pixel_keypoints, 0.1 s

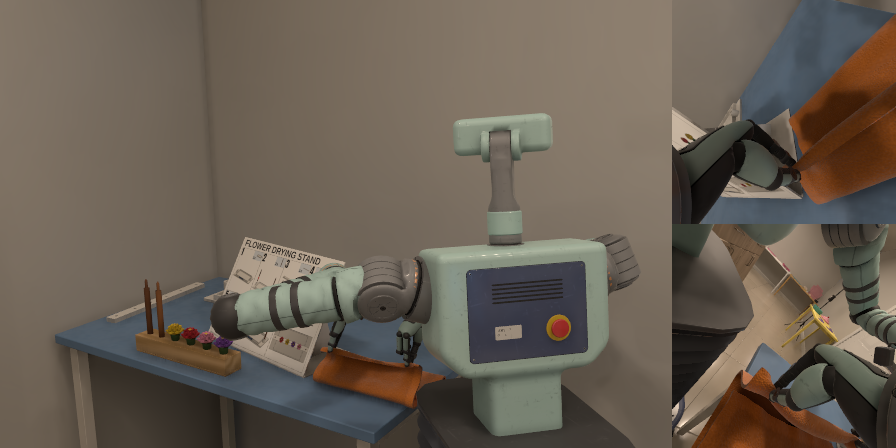R 164 312 1646, -6 99 10, -72 2 -70, 0, tips 12 32 105, 14 44 106, 5 38 52. L -9 296 1752, -24 96 14, -24 8 -97, 0, tips 12 -28 105, 15 -42 105, 6 -37 53. Base. Camera 746, -2 -98 -21

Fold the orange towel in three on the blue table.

R582625517579701514574702514t503522491i505478488m500500500 L513611516500682511502679514t502487496i501510496m500500500 B500500500
